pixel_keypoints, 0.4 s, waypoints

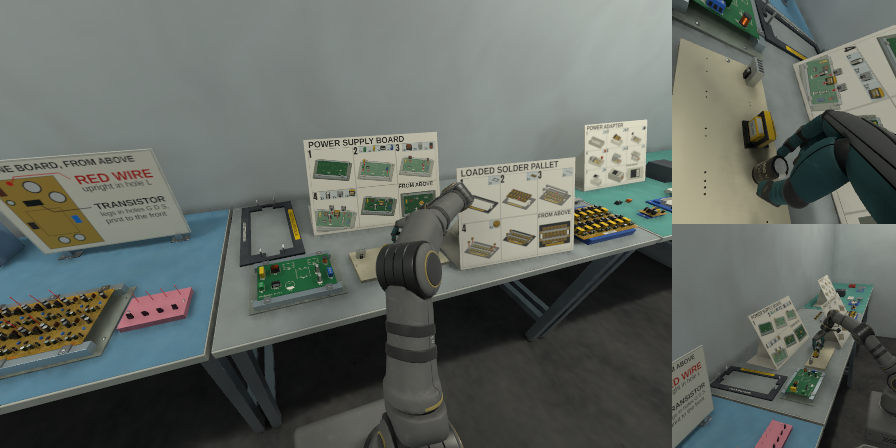R 210 60 734, 0 81 59, -87 -29 40, 19, tips 13 17 105, 13 61 106, 5 36 62. Base. Camera 528, 0 -80 -60

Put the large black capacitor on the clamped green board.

R571481503569530505560525500t500502500i500498500m500500499 B500500501
